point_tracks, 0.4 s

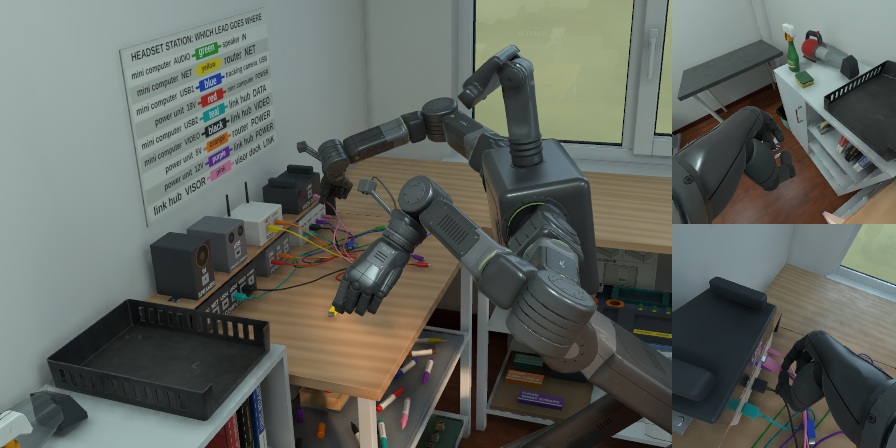R -33 -59 2251, -30 82 49, 43 -34 84, 0, tips 17 39 107, 19 53 109, 7 46 62, -10 43 55, -22 42 51. L 22 142 1334, -29 77 57, 56 -34 75, 7, tips 17 -31 107, 18 -62 108, 6 -43 74, -10 -40 66, -22 -39 60. Base. Camera 907, -6 -92 -38
0: (336.2, 166.3, 2.193)
1: (322.1, 203.4, 2.242)
2: (325.2, 201.1, 2.259)
3: (0.017, 0.039, 0.107)
4: (0.019, 0.053, 0.109)
5: (0.007, 0.046, 0.062)
6: (-0.010, 0.043, 0.055)
7: (-0.022, 0.042, 0.051)
10: (369.8, 253.7, 1.266)
11: (352.0, 303.3, 1.344)
12: (343.3, 310.0, 1.324)
13: (0.017, -0.031, 0.107)
14: (0.018, -0.062, 0.108)
15: (0.006, -0.043, 0.074)
16: (-0.010, -0.040, 0.066)
17: (-0.022, -0.039, 0.060)
base: (0.000, 0.000, 0.000)

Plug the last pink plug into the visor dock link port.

0: (335.8, 165.9, 2.195)
1: (321.5, 203.2, 2.243)
2: (324.3, 201.0, 2.260)
3: (0.020, 0.055, 0.097)
4: (0.023, 0.037, 0.098)
5: (0.007, 0.046, 0.061)
7: (-0.022, 0.042, 0.050)
10: (369.8, 253.7, 1.266)
11: (352.0, 303.3, 1.344)
12: (343.4, 309.9, 1.324)
14: (0.017, -0.063, 0.107)
15: (0.006, -0.044, 0.074)
16: (-0.010, -0.040, 0.067)
